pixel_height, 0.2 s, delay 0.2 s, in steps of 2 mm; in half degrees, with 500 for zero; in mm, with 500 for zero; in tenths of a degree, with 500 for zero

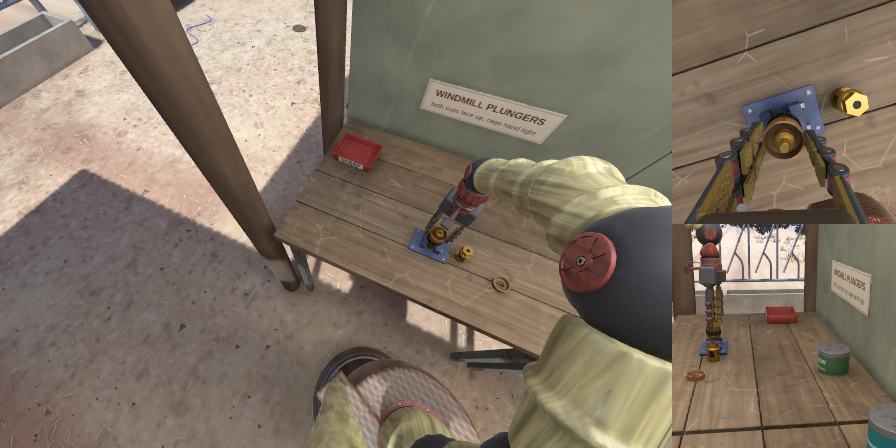R 326 727 353, 0 100 -1, 76 0 -65, 49. Base. Camera 1715, 0 88 47, 100 0 0

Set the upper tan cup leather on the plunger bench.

R442223517500487500495
